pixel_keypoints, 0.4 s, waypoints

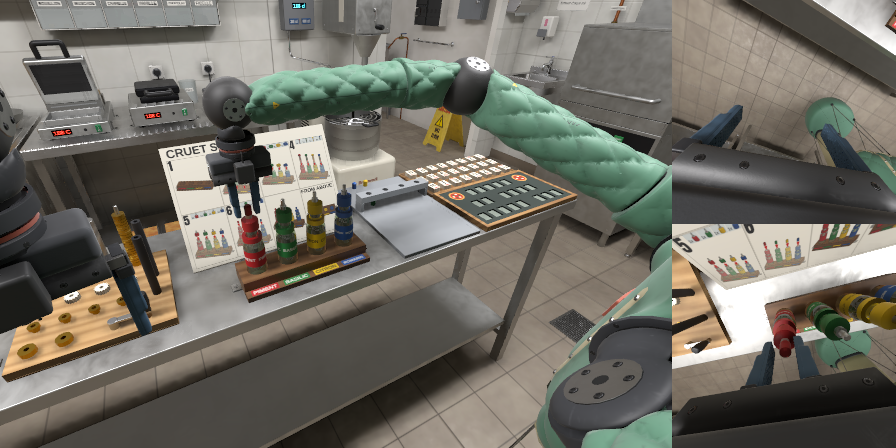R -182 -31 704, 0 84 55, 89 -25 39, 28. L -236 114 302, 1 84 54, 77 -35 54, 110. Base. Camera 1402, 0 -84 -54

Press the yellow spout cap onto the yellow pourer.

R403392499399479499422471499 L159526498311637499139760498 B500501501
